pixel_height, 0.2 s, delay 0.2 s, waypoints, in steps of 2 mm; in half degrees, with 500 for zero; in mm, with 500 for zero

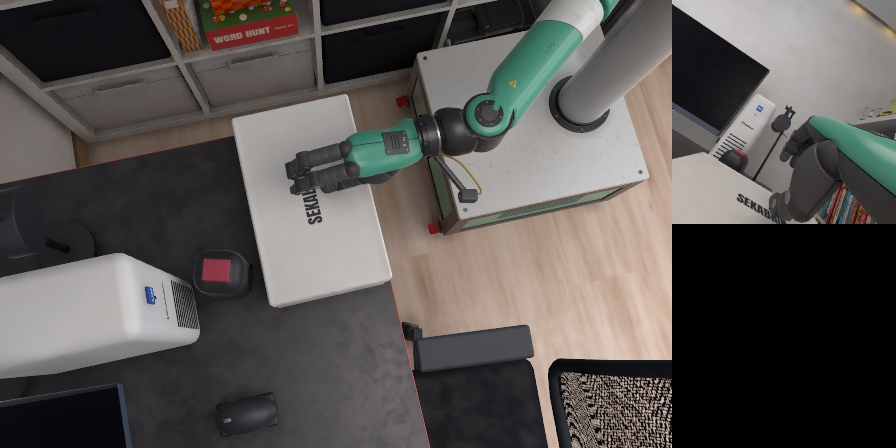R -32 925 247, -77 62 -18, -60 -79 -14, 54, tips 22 21 153, 30 95 155, 6 95 155. Camera 1840, 0 98 19, 100 0 0

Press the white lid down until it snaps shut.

R303185457500500499501t500500500
